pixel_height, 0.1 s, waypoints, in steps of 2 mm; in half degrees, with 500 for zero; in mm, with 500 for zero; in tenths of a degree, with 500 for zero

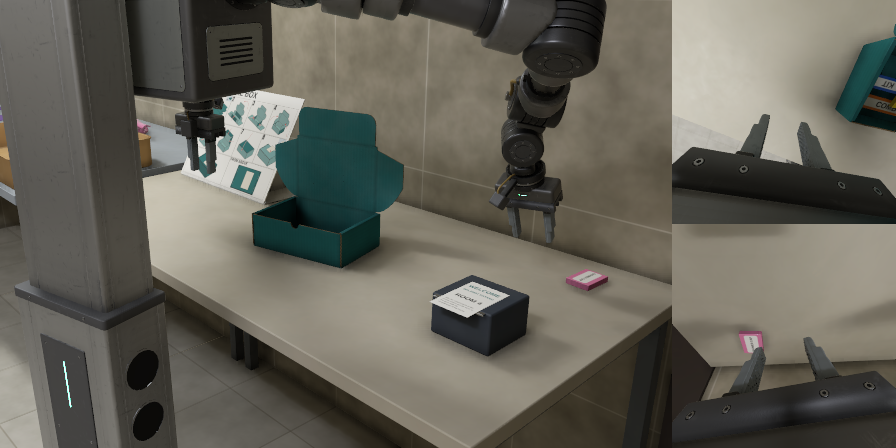R 378 464 1253, 25 93 27, -81 5 59, 54. L -306 409 1544, 0 100 0, 84 0 -55, 40. Base. Camera 1353, 0 34 94, 100 0 0

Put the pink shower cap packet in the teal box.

R552237441504516499500 L202166472501499499500 B500500500
